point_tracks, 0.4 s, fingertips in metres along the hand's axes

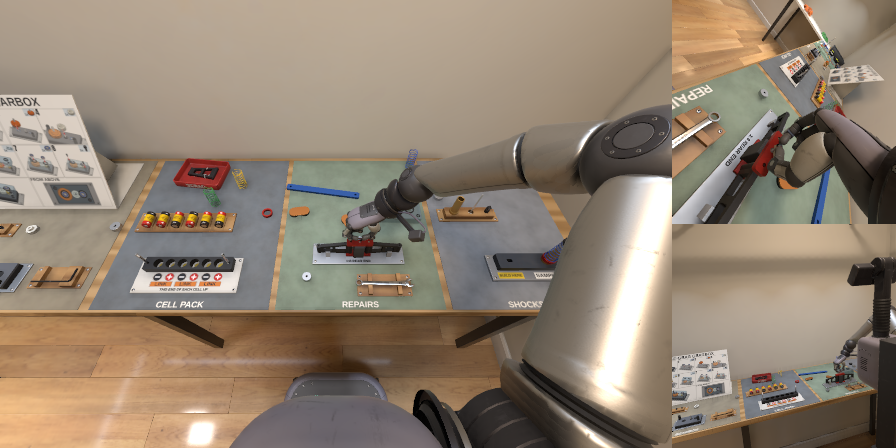R 55 36 630, -1 58 82, -100 0 -1, 1, tips 15 28 90, 16 47 91, 5 37 56, -8 35 49. Base. Head 0 56. Camera 619, 0 -56 -83
0: (362.6, 206.8, 0.531)
1: (362.4, 238.2, 0.630)
2: (353.6, 238.2, 0.629)
3 thumb: (0.015, 0.028, 0.090)
4 index: (0.016, 0.047, 0.091)
5 middle: (0.005, 0.037, 0.056)
6 ring: (-0.008, 0.035, 0.049)
base: (0.000, 0.000, 0.000)
head: (0.001, 0.976)

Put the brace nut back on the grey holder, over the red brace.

0: (362.4, 207.9, 0.535)
1: (362.1, 238.9, 0.634)
2: (353.6, 238.9, 0.633)
3 thumb: (0.015, 0.031, 0.090)
4 index: (0.017, 0.043, 0.089)
6 ring: (-0.008, 0.034, 0.050)
head: (0.000, 0.974)
